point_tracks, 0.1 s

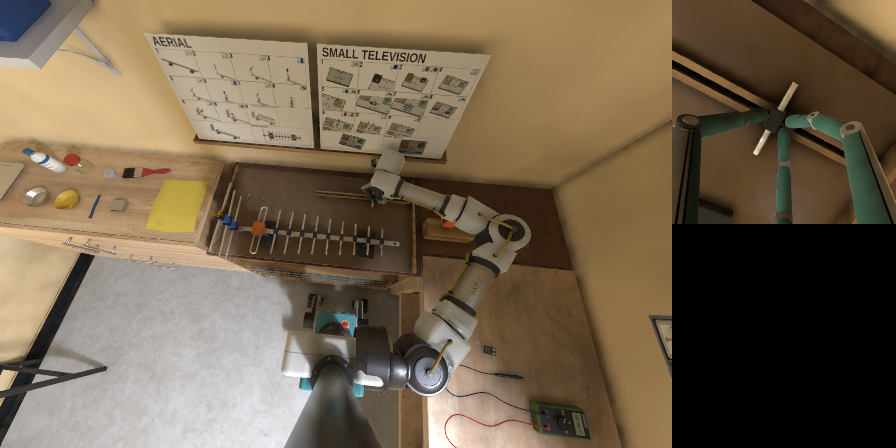R 180 -124 1007, 2 23 97, 99 10 -4, 18, tips 0 -28 199, 8 4 199, -8 5 200. Base. Camera 935, 0 -36 -93
0: (379.7, 185.0, 0.890)
1: (370.8, 195.0, 1.008)
2: (379.3, 195.9, 1.006)
3: (0.000, -0.028, 0.199)
4: (0.008, 0.004, 0.199)
5: (-0.008, 0.005, 0.200)
base: (0.000, 0.000, 0.000)

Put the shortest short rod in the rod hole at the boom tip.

0: (379.7, 185.0, 0.890)
1: (371.8, 195.1, 1.008)
2: (378.2, 195.7, 1.007)
3: (0.000, -0.024, 0.200)
4: (0.004, 0.001, 0.199)
5: (-0.003, 0.002, 0.200)
